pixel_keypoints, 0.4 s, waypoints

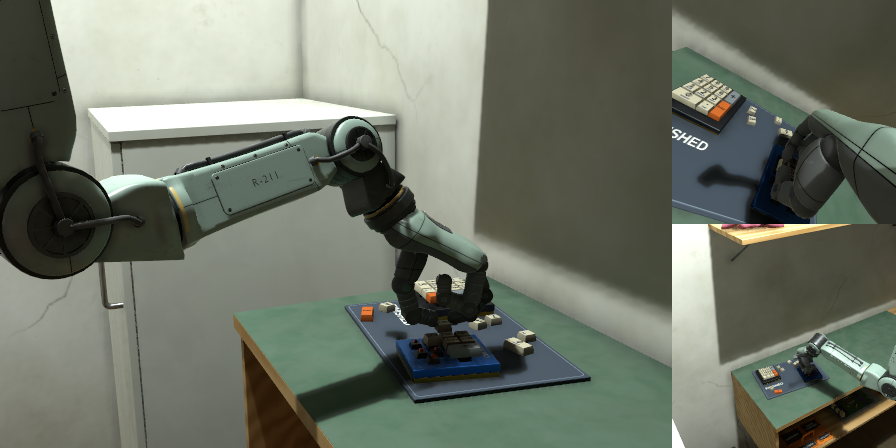R 136 131 958, 2 97 23, 100 -4 6, 3, tips 22 40 128, 24 71 130, 8 53 78, -13 50 69. Camera 394, -2 -97 -23

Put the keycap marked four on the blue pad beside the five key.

R607525501599662501613661501t500504498i501496498m500500500r500500500
